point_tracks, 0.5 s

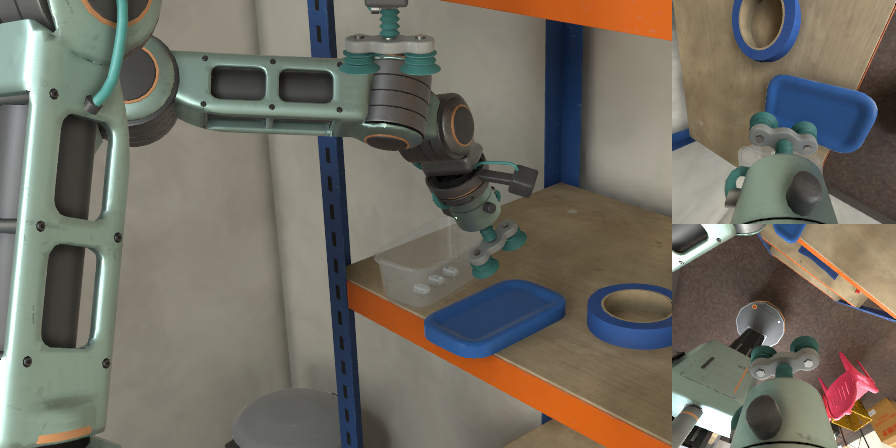R 43 -123 851, 2 90 44, 99 2 -10, 40. L 188 35 1230, 45 71 54, -71 65 -27, 40. Camera 606, -7 -92 -39
0: (388.6, -87.3, 0.798)
1: (351.1, 67.2, 0.854)
2: (426.6, 67.9, 0.848)
10: (458.2, 176.5, 1.165)
11: (480.9, 270.9, 1.222)
12: (515.8, 236.5, 1.238)

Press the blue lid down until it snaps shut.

0: (388.7, -87.5, 0.797)
1: (351.0, 67.1, 0.853)
2: (426.6, 67.8, 0.847)
10: (470.2, 177.9, 1.171)
11: (462.4, 284.6, 1.206)
12: (499.3, 263.6, 1.236)
